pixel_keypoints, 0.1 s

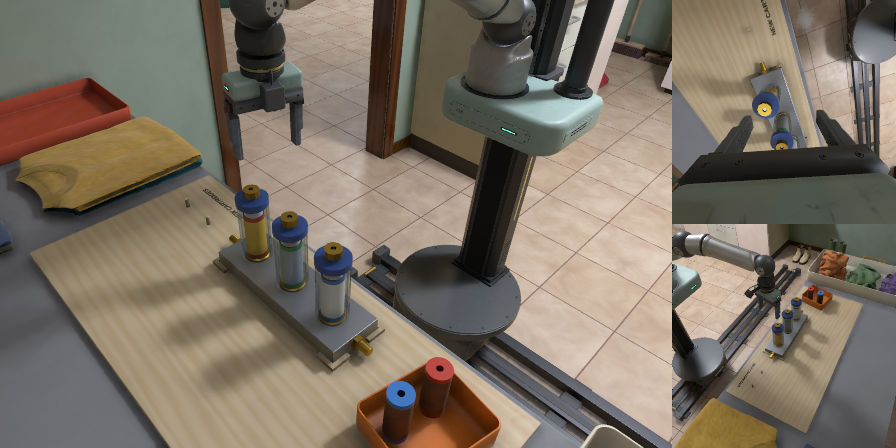R -110 -129 848, -2 78 63, 87 -29 39, 90. Base. Camera 688, 1 -78 -63

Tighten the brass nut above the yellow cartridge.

R439242501411363501474340501 B500500500
